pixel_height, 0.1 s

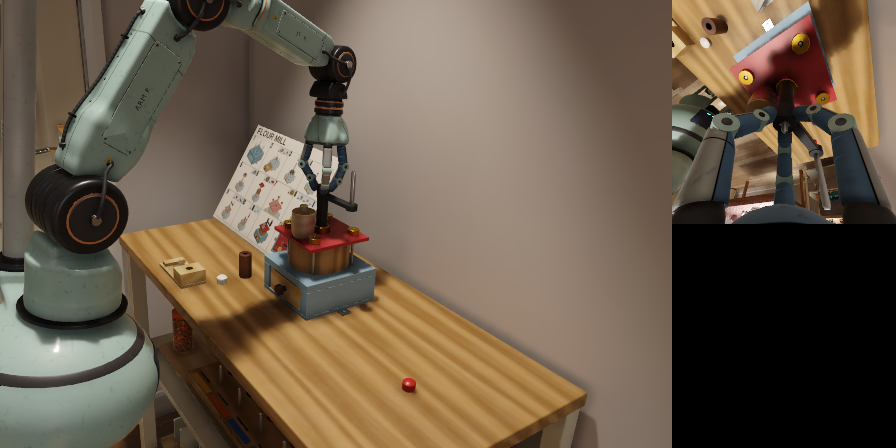R -8 384 1217, -3 99 -12, 91 -2 -41, 21, tips 0 -17 146, 17 10 146, -15 10 146. Base. Camera 641, 2 36 93, 100 -5 0

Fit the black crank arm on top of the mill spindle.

R322185256500503500485t500523487i471482479m529481478 B500500500
